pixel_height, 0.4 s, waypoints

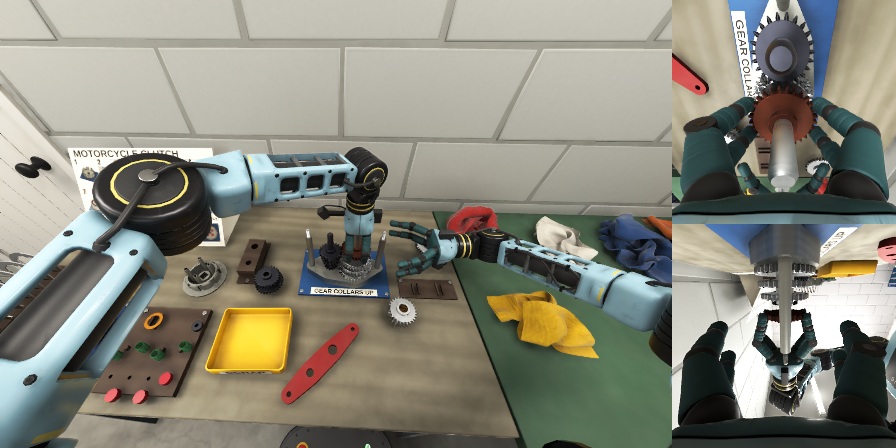R 156 440 359, -100 9 4, -4 0 -100, 112, tips 19 -66 131, 19 66 131, -19 66 131, -19 -66 131. L 50 442 363, 0 100 0, 5 0 100, 57, tips 19 35 130, 19 -38 131, -19 -39 131, -19 38 131. Base. Head -2 45. Camera 560, 0 71 71, 100 0 0

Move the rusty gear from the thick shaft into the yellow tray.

R397246120500500500499t500500500i500500500m500500500r500500500 L355243129500500500486t499474493i500540487m500543486r500459486 B500500500
